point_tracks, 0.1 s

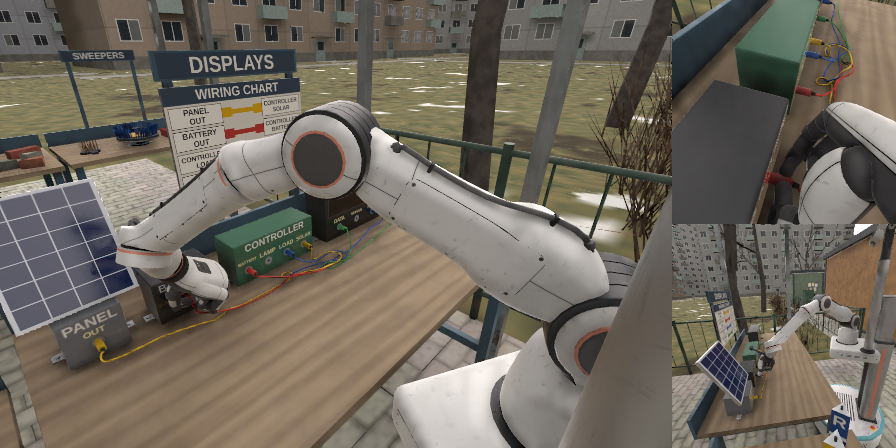R -351 198 872, -40 73 56, 73 -11 67, 0, tips 23 52 154, 26 80 157, 9 64 89, -14 61 79, -31 59 72. Base. Camera 594, -1 -90 -44
0: (200.7, 271.6, 0.805)
1: (187.4, 304.7, 0.866)
2: (195.6, 302.6, 0.879)
3: (0.023, 0.052, 0.154)
4: (0.026, 0.080, 0.157)
5: (0.009, 0.064, 0.089)
6: (-0.014, 0.061, 0.079)
7: (-0.031, 0.059, 0.072)
base: (0.000, 0.000, 0.000)

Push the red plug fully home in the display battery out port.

0: (198.8, 269.7, 0.809)
1: (185.6, 302.8, 0.869)
2: (193.7, 300.6, 0.882)
3: (0.027, 0.076, 0.141)
4: (0.031, 0.056, 0.142)
7: (-0.030, 0.059, 0.073)
